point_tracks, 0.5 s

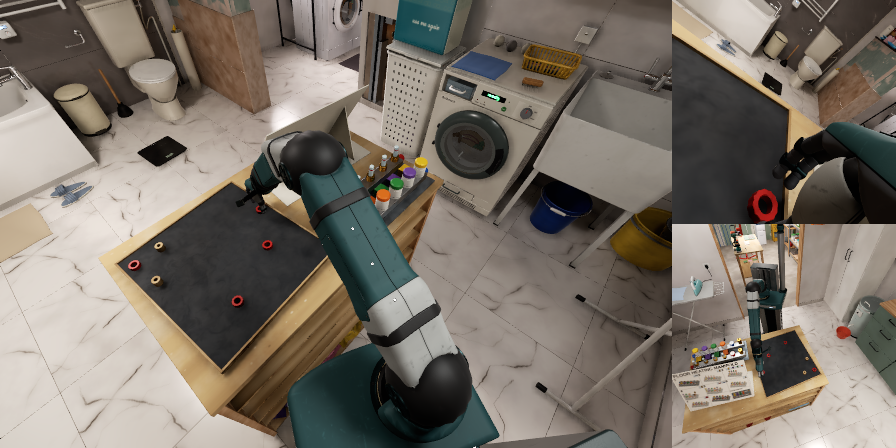R -251 -65 988, 0 62 78, -53 -66 52, 43, tips 14 18 124, 24 76 125, 6 76 125. Base. Head -18 52. Camera 778, 0 -62 -79
0: (250.1, 176.0, 0.893)
1: (262.1, 209.4, 0.971)
2: (254.4, 197.3, 1.004)
3: (0.014, 0.018, 0.124)
4: (0.024, 0.076, 0.125)
5: (0.006, 0.076, 0.125)
base: (0.000, 0.000, 0.000)
head: (-0.317, 0.904)

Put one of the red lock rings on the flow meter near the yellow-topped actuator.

0: (251.4, 180.5, 0.909)
1: (263.1, 213.1, 0.986)
2: (255.4, 201.0, 1.019)
4: (0.024, 0.076, 0.126)
